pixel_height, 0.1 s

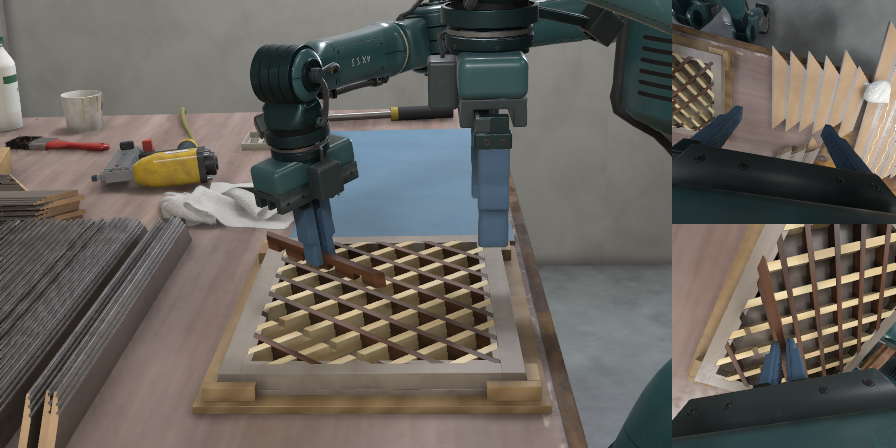R -35 410 1186, 12 99 12, 75 -17 64, 8. L 106 250 815, 0 100 1, -8 1 -100, 110. Base. Camera 516, -1 30 95, 100 4 0

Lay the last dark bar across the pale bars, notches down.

R319250106500500500492 L488204266 B500503500
